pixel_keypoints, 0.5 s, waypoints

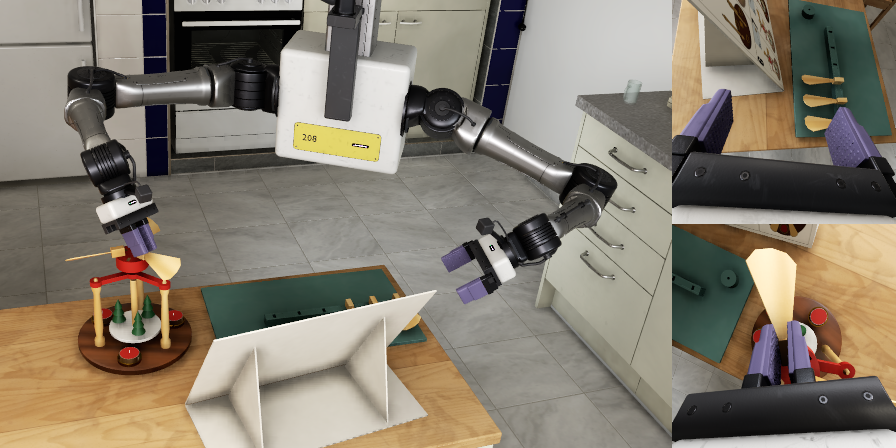R -367 44 1597, 38 92 13, -60 35 -72, 11. L 239 106 1649, -87 47 13, -17 -54 82, 94. Base. Camera 1101, 9 -86 -50

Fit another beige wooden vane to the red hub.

R282450501317529505300543498 L674536500 B500500500
